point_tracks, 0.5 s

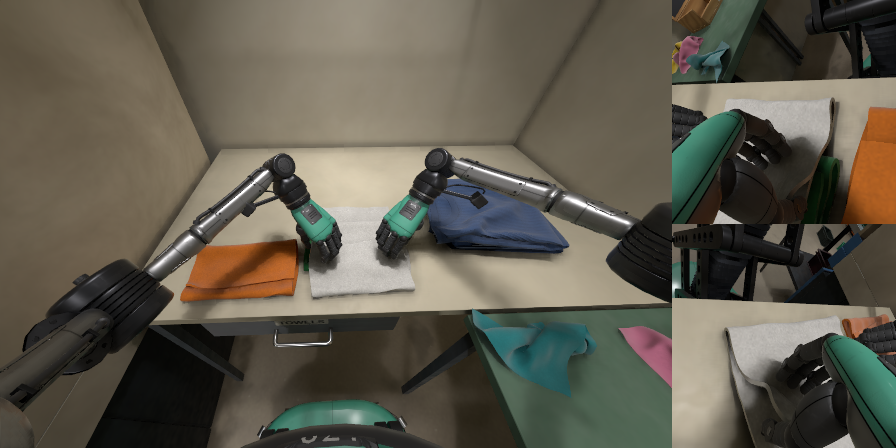R 163 60 578, -1 64 77, -71 54 -46, 41, tips 15 19 125, 21 75 126, 4 75 126, -13 76 122, -27 77 109. L -50 69 568, 1 64 77, -76 -50 42, 43, tips 15 -18 124, 21 -76 125, 4 -76 125, -12 -77 122, -27 -78 109. Base. Head -3 41. Camera 1343, 0 -70 -72
0: (411.0, 215.0, 0.486)
1: (405.0, 239.3, 0.592)
2: (391.4, 253.2, 0.564)
3: (0.015, 0.019, 0.125)
4: (0.021, 0.075, 0.126)
5: (0.004, 0.075, 0.126)
6: (-0.013, 0.076, 0.122)
7: (-0.027, 0.077, 0.109)
10: (311.1, 219.5, 0.476)
11: (306.6, 243.5, 0.581)
12: (324.5, 257.1, 0.555)
13: (0.015, -0.018, 0.124)
14: (0.021, -0.076, 0.125)
15: (0.004, -0.076, 0.125)
16: (-0.012, -0.077, 0.122)
17: (-0.027, -0.078, 0.109)
base: (0.000, 0.000, 0.000)
head: (-0.052, 0.720)

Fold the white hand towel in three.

0: (410.1, 207.2, 0.498)
1: (405.1, 231.7, 0.605)
2: (390.4, 246.3, 0.574)
3: (0.015, 0.016, 0.125)
4: (0.021, 0.078, 0.126)
5: (0.004, 0.078, 0.126)
6: (-0.013, 0.079, 0.121)
7: (-0.027, 0.080, 0.109)
10: (310.2, 211.4, 0.487)
11: (305.4, 235.9, 0.594)
12: (324.0, 249.8, 0.566)
13: (0.015, -0.016, 0.124)
14: (0.021, -0.078, 0.125)
15: (0.004, -0.078, 0.125)
16: (-0.012, -0.078, 0.121)
17: (-0.027, -0.080, 0.109)
